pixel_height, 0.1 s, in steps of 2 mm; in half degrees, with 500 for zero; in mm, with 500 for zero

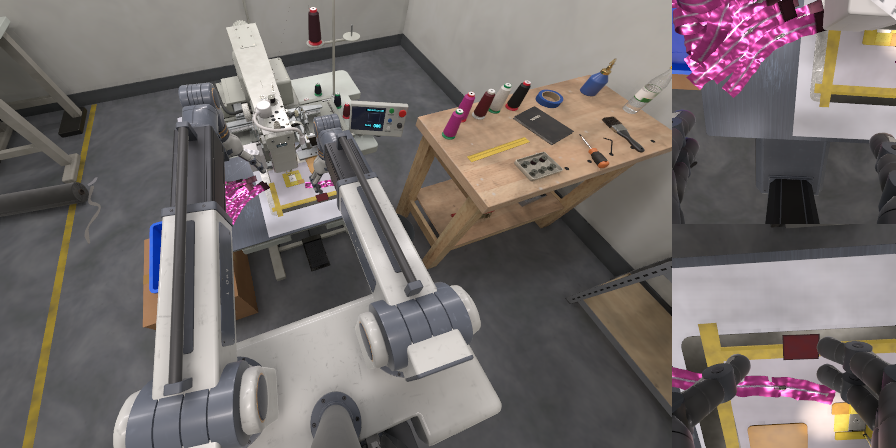R -25 722 579, -1 100 -1, -95 -1 -33, 50, tips 0 -34 145, 12 33 146, -12 33 146. L -292 595 514, 0 100 0, 94 0 33, 126, tips 0 75 145, 12 -74 147, -12 -74 147. Camera 1612, 0 86 51, 100 0 0

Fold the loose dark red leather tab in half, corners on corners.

R323188431500500500501t500500500i500500500m500500500 L236175509
